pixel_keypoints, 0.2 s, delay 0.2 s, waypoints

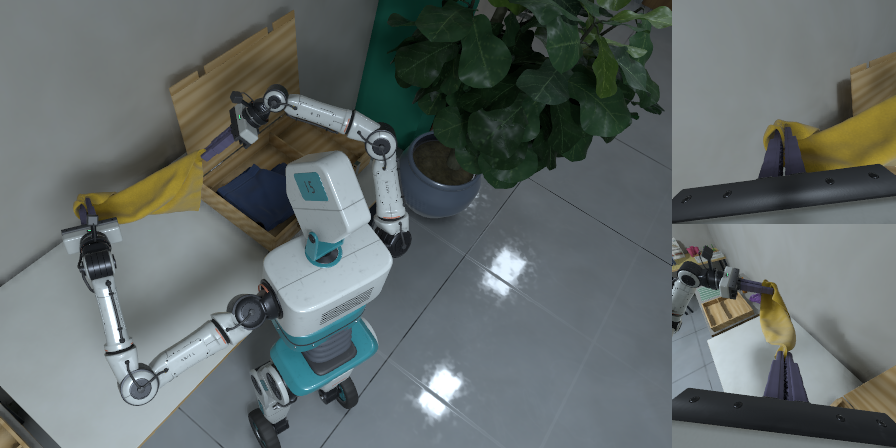R -358 -192 1510, -78 53 33, -22 -73 64, 3. L -661 -51 1441, -44 -57 70, 90 -25 36, 4. Base. Camera 2528, 13 -56 -82

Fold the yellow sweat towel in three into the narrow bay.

R402357500371397502370392498 L257508500253468499248470501 B500500500
